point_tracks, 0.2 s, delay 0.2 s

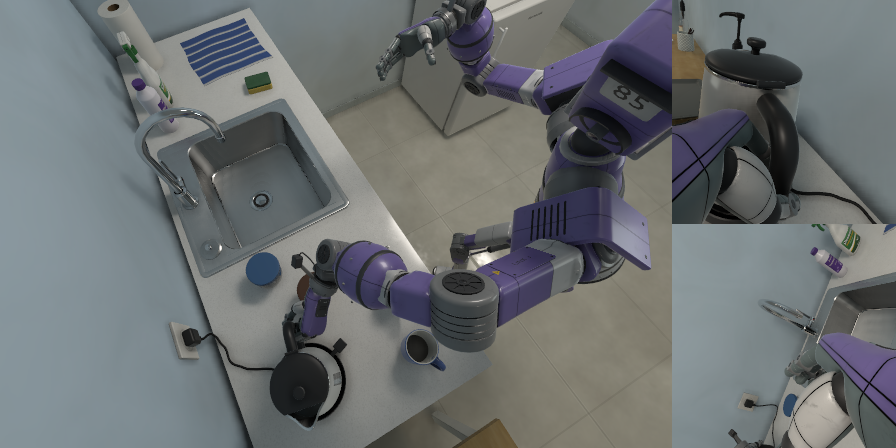R 156 -359 718, -27 90 -35, -89 -9 45, 96, tips 15 -12 123, 21 106 124, 4 106 125, -13 107 122. L -115 245 754, -66 44 61, -22 -89 41, 0, tips 16 -36 123, 16 -57 124, 6 -44 72, -10 -41 64. Camera 917, -4 -41 -91
0: (413.9, 26.8, 0.760)
1: (430.7, 59.4, 0.692)
2: (379.7, 66.5, 0.744)
3: (0.015, -0.012, 0.123)
4: (0.021, 0.106, 0.124)
5: (0.004, 0.106, 0.125)
6: (-0.013, 0.107, 0.122)
10: (318.2, 313.3, 0.681)
11: (285.6, 322.6, 0.758)
12: (287.0, 331.3, 0.750)
13: (0.016, -0.036, 0.123)
14: (0.016, -0.057, 0.124)
15: (0.006, -0.044, 0.072)
16: (-0.010, -0.041, 0.064)

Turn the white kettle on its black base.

0: (414.2, 26.6, 0.760)
1: (431.1, 59.2, 0.691)
2: (380.1, 66.3, 0.743)
10: (336.8, 317.9, 0.676)
11: (302.5, 318.4, 0.761)
12: (302.1, 327.2, 0.753)
13: (0.020, -0.076, 0.101)
14: (0.023, -0.023, 0.103)
15: (0.006, -0.045, 0.067)
16: (-0.010, -0.041, 0.060)
